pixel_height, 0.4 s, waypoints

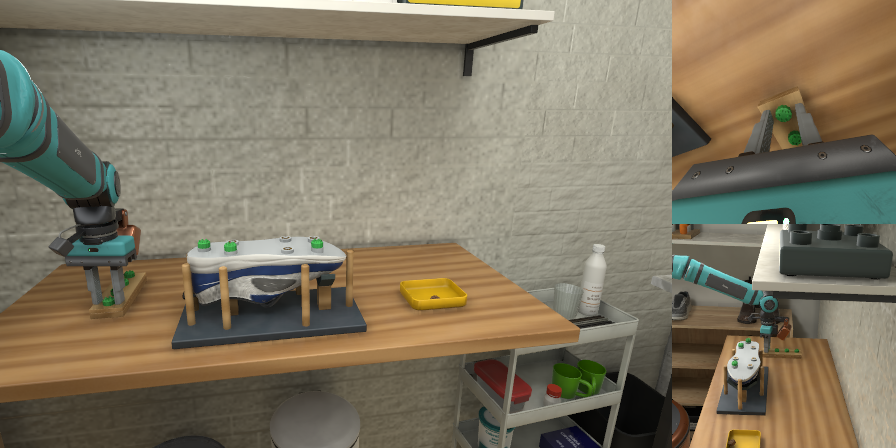R -446 363 744, 0 100 0, -100 0 -2, 32. Camera 398, 0 27 96, 100 -1 0

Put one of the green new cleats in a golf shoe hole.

R107296034500499500468
